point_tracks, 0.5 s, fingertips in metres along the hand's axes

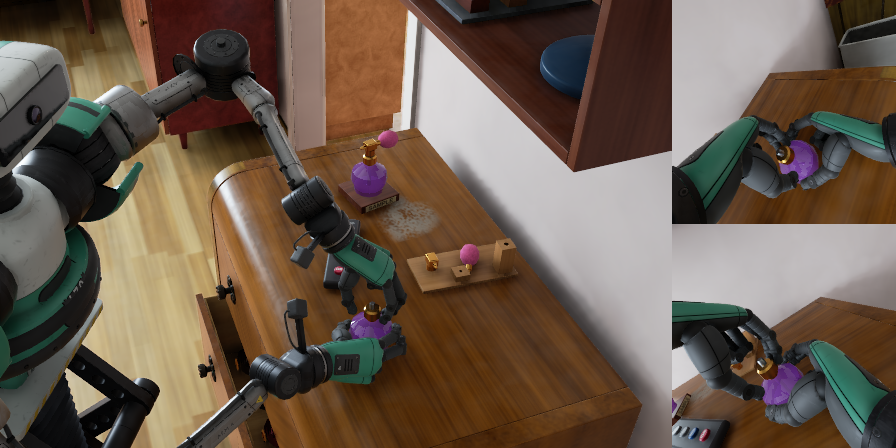R 58 175 1345, 23 -25 94, 97 14 -20, 65, tips 15 7 124, 24 86 125, 6 88 125, -10 43 56, -22 42 51. L 54 142 1327, -1 78 62, -97 -15 18, 38, tips 15 -20 124, 24 -73 126, 6 -73 125, -10 -40 66, -21 -39 60. Base. Camera 1020, 0 -78 -63
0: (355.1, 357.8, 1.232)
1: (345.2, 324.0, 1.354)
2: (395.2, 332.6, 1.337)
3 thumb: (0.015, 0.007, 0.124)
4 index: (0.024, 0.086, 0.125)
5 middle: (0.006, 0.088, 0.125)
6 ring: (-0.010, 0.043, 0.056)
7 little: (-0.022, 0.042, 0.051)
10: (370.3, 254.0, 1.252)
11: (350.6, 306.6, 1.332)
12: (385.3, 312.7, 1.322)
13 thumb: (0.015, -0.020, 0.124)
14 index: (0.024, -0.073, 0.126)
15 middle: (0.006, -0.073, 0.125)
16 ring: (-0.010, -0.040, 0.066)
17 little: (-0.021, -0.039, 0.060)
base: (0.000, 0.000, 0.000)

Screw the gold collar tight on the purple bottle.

0: (355.2, 357.9, 1.233)
1: (349.5, 324.7, 1.352)
2: (390.8, 331.8, 1.339)
3 thumb: (0.016, 0.041, 0.118)
4 index: (0.022, 0.069, 0.124)
5 middle: (0.006, 0.072, 0.122)
10: (372.8, 253.6, 1.253)
11: (358.5, 318.4, 1.311)
12: (381.3, 300.0, 1.345)
